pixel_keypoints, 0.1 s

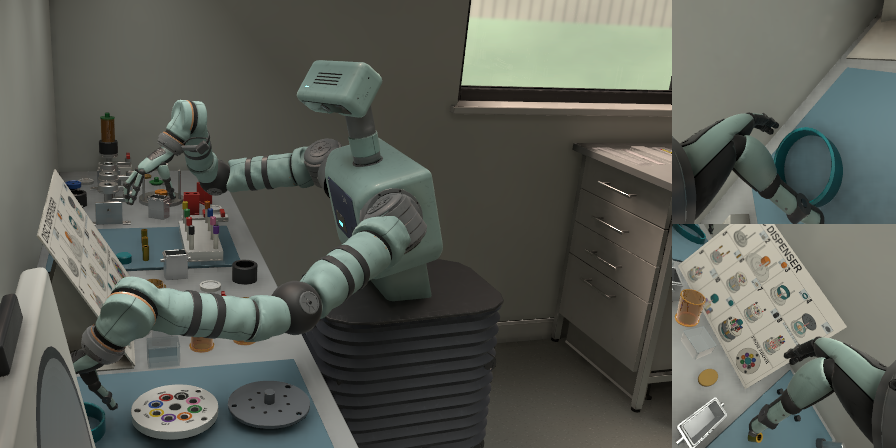R -418 -59 1695, -6 94 32, -83 13 -55, 81, tips 13 -10 103, 18 89 104, 3 90 105. L -407 286 1144, -6 95 32, 98 -1 21, 81, tips 13 23 96, 18 -101 97, 3 -102 98. Base. Camera 713, 6 -94 -32

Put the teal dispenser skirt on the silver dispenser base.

R315383500t500500500 L232678504t500500500i500500500m500500500 B500500500
